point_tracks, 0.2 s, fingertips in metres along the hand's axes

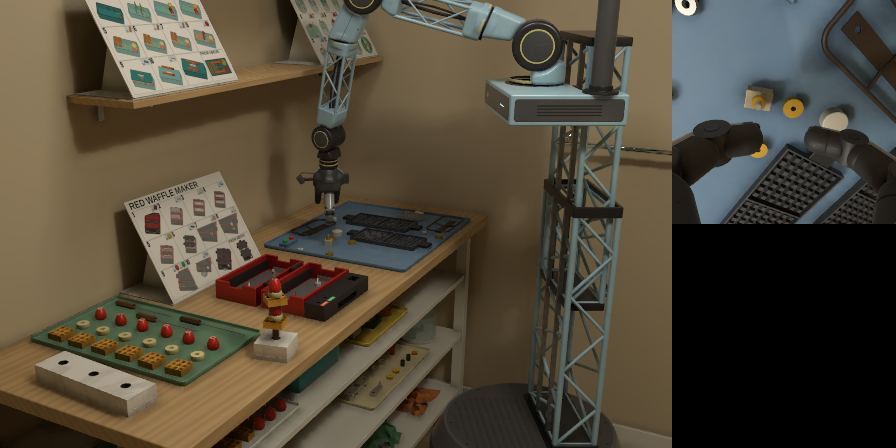R -24 -20 2579, 0 92 40, -6 -40 92, 32, tips 0 -29 157, 30 125 157, 0 27 161, -30 124 157. Camera 825, 0 -96 -29
0: (327.6, 182.4, 2.531)
1: (328.0, 220.1, 2.555)
2: (327.2, 213.8, 2.603)
3 thumb: (0.000, -0.029, 0.157)
4 index: (0.030, 0.125, 0.157)
5 middle: (0.000, 0.027, 0.161)
6 ring: (-0.030, 0.124, 0.157)

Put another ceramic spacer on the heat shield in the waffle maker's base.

0: (329.6, 177.5, 2.594)
1: (330.5, 214.2, 2.618)
2: (327.8, 208.3, 2.665)
3 thumb: (0.000, -0.029, 0.158)
4 index: (0.030, 0.124, 0.157)
5 middle: (0.000, 0.027, 0.160)
